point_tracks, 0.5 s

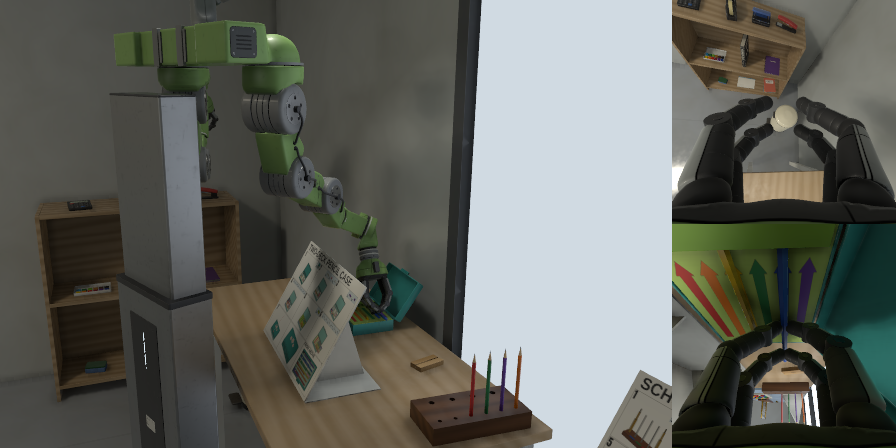R 124 253 1773, 14 96 -22, 95 -7 31, 2, tips 18 -8 147, 18 10 147, -18 6 145, -18 -5 146. L -481 -354 2132, -11 48 87, 90 -32 29, 25, tips 18 21 147, 18 -20 147, -18 -20 147, -18 20 147. Base. Camera 1489, 0 -97 -24
0: (370.2, 268.3, 1.799)
1: (373.1, 308.2, 1.769)
2: (379.8, 307.3, 1.776)
3: (0.018, -0.008, 0.147)
4: (0.018, 0.010, 0.147)
5: (-0.018, 0.006, 0.145)
6: (-0.018, -0.005, 0.146)
10: (197.9, 102.5, 2.027)
11: (206.9, 122.6, 2.138)
12: (194.8, 126.1, 2.125)
13: (0.018, 0.021, 0.147)
14: (0.018, -0.020, 0.147)
15: (-0.018, -0.020, 0.147)
16: (-0.018, 0.020, 0.147)
base: (0.000, 0.000, 0.000)

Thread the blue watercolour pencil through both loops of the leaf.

0: (370.2, 268.2, 1.799)
1: (372.1, 308.2, 1.769)
2: (380.8, 307.1, 1.777)
3: (0.018, -0.012, 0.147)
4: (0.018, 0.013, 0.146)
5: (-0.018, 0.010, 0.146)
6: (-0.018, -0.008, 0.145)
10: (197.9, 102.4, 2.028)
11: (207.0, 122.6, 2.139)
12: (194.8, 126.0, 2.125)
14: (0.018, -0.021, 0.147)
15: (-0.018, -0.021, 0.147)
16: (-0.018, 0.021, 0.147)
